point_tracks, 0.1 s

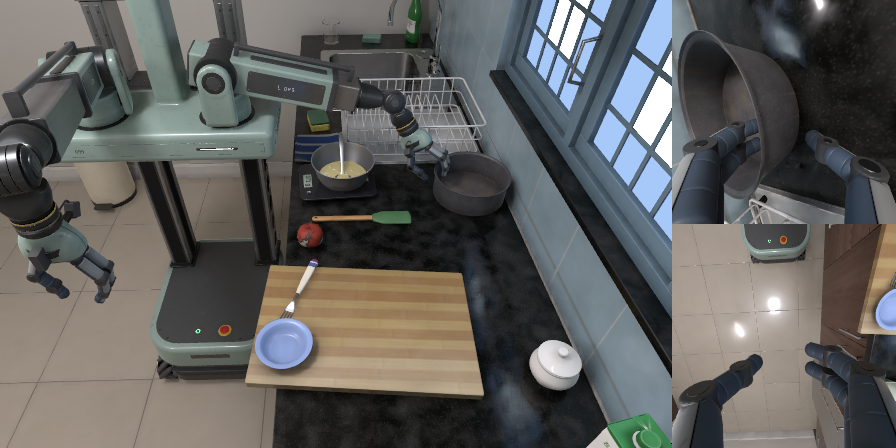R -419 109 752, 0 73 69, 100 -2 2, 46, tips 0 -32 146, 12 31 147, -12 31 147. L 285 -148 1326, 54 75 38, -74 21 64, 46, tips 0 32 146, 12 -31 147, -12 -31 147. Camera 1689, -1 -73 -69
0: (49.0, 238.1, 0.669)
1: (60.5, 289.9, 0.751)
2: (100.8, 288.9, 0.752)
3: (0.000, -0.032, 0.146)
4: (0.012, 0.031, 0.147)
5: (-0.012, 0.031, 0.147)
10: (413.5, 138.3, 1.280)
11: (423.4, 175.2, 1.347)
12: (443.3, 168.9, 1.305)
13: (0.000, 0.032, 0.146)
14: (0.012, -0.031, 0.147)
15: (-0.012, -0.031, 0.147)

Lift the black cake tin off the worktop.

0: (48.9, 238.1, 0.669)
1: (60.3, 289.9, 0.751)
2: (101.0, 288.9, 0.752)
3: (0.000, -0.033, 0.146)
10: (413.6, 138.2, 1.280)
11: (425.1, 174.7, 1.343)
12: (441.6, 169.4, 1.308)
13: (0.000, 0.027, 0.146)
14: (0.012, -0.025, 0.147)
15: (-0.012, -0.025, 0.147)
